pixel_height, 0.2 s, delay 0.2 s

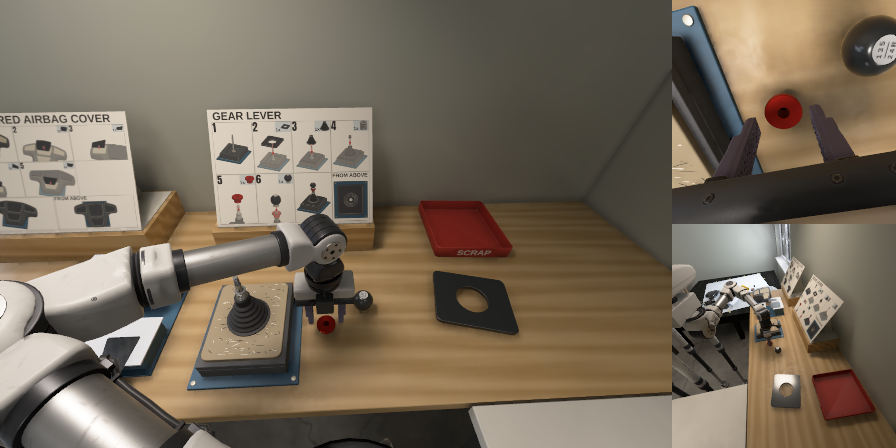R -21 528 332, 1 100 0, 100 -1 5, 52. Base. Camera 577, 0 63 77, 100 0 0

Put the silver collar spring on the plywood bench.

R322287148500500500500 B500500500
